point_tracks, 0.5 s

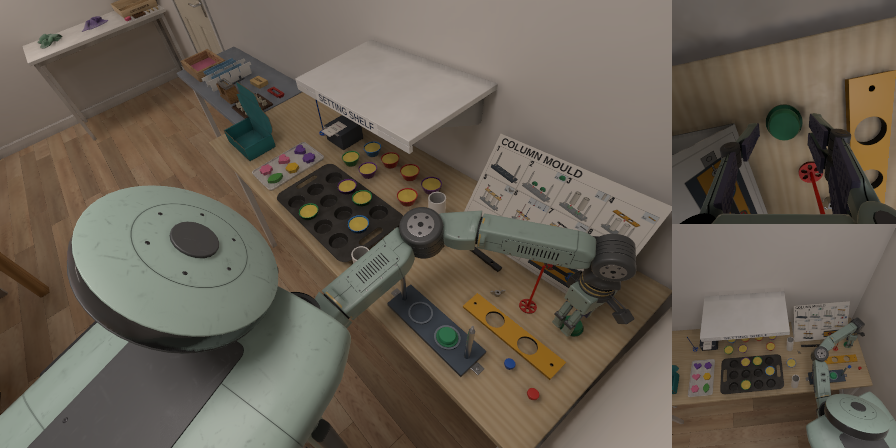R 571 225 892, 17 66 73, -89 42 -17, 62. Base. Camera 1764, -18 -66 -73
0: (590.7, 291.0, 0.804)
1: (587.4, 309.4, 0.899)
2: (560.7, 325.4, 0.885)
base: (0.000, 0.000, 0.000)

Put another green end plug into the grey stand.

0: (588.2, 294.7, 0.815)
1: (585.3, 312.6, 0.910)
2: (558.8, 328.4, 0.896)
